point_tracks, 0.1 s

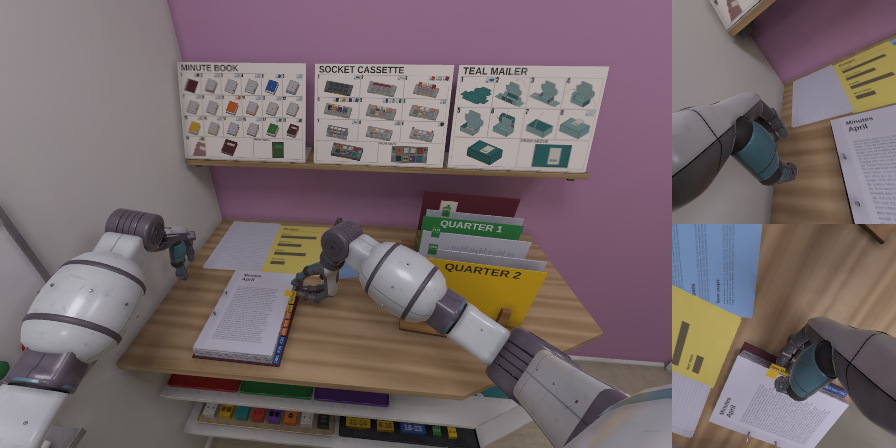R -106 185 895, -84 31 45, 50 76 41, 17, tips 22 41 153, 34 79 154, 9 75 154. L -430 117 860, -1 80 61, 25 59 -77, 52, tips 21 -22 153, 30 -94 154, 6 -94 154. Base. Head -26 34. Camera 735, 0 -83 -56
0: (333.0, 275.9, 0.841)
1: (295.9, 281.1, 0.888)
2: (302.7, 289.4, 0.902)
3: (0.022, 0.041, 0.153)
4: (0.034, 0.079, 0.154)
5: (0.009, 0.075, 0.154)
10: (171.1, 231.3, 0.787)
11: (182.8, 273.1, 0.833)
12: (186.2, 255.6, 0.888)
13: (0.021, -0.022, 0.153)
14: (0.030, -0.094, 0.154)
15: (0.006, -0.094, 0.154)
base: (0.000, 0.000, 0.000)
head: (-0.452, 0.593)

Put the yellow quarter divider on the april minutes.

0: (334.3, 261.8, 0.886)
1: (299.2, 271.4, 0.928)
2: (305.9, 278.6, 0.942)
3: (0.022, 0.040, 0.153)
4: (0.034, 0.076, 0.154)
5: (0.010, 0.075, 0.154)
10: (171.2, 231.5, 0.789)
11: (182.9, 273.2, 0.834)
12: (186.2, 255.7, 0.889)
